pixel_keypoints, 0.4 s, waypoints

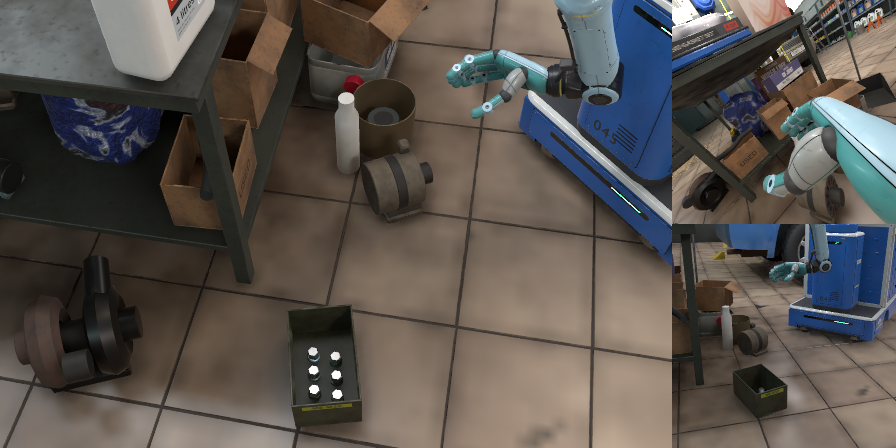R 265 -264 1615, -85 51 14, -41 -80 43, 80, tips 18 8 148, 25 106 150, 5 107 149, -15 105 145, -33 107 129. Camera 1604, -4 -57 -82

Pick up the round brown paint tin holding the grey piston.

R660256539627333562606294548t501519499i500489500m500492500r500499500l500498501
